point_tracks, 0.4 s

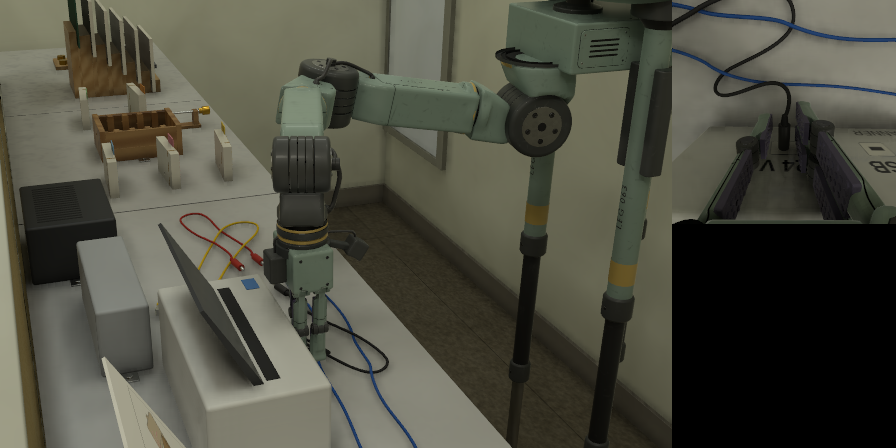R -42 154 1172, -1 92 39, 36 37 -86, 23. Base. Camera 666, 1 -92 -39
0: (301.7, 258.5, 1.125)
1: (297.1, 334.2, 1.190)
2: (308.1, 350.3, 1.153)
base: (0.000, 0.000, 0.000)

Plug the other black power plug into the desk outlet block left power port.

0: (309.9, 223.9, 1.110)
1: (304.6, 302.0, 1.177)
2: (315.5, 317.6, 1.140)
